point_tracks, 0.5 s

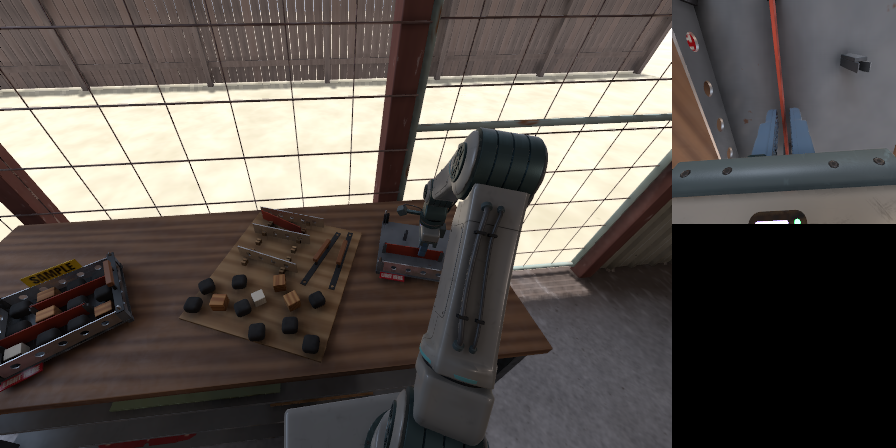R 274 83 876, 0 74 68, 21 -66 72, 13. Base. Camera 1565, 0 -74 -68
0: (429.7, 221.2, 0.795)
1: (420.9, 252.9, 0.864)
2: (420.8, 245.4, 0.888)
base: (0.000, 0.000, 0.000)

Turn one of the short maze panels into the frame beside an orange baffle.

0: (426.9, 210.1, 0.765)
1: (417.9, 243.8, 0.834)
2: (417.9, 236.3, 0.857)
